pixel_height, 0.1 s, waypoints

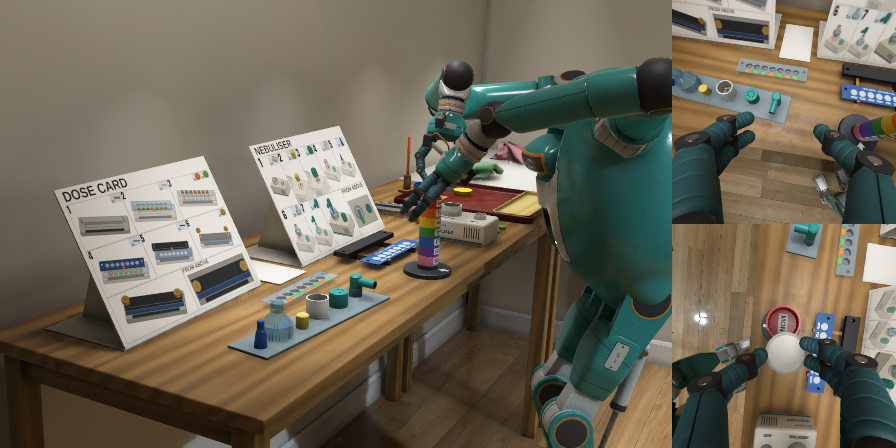R 240 389 1919, -16 95 -25, -93 -7 35, 36, tips 0 -26 145, 12 25 146, -12 29 147. L 172 398 1672, -57 79 24, 39 0 92, 65, tips 0 42 146, 12 -40 147, -12 -40 147. Base. Camera 602, 1 25 97, 100 -3 0

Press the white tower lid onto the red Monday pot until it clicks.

R437177213500500500486t500528488i500479493m500474492 L416206204500501500501t500500500i500499500m500500500 B500500500
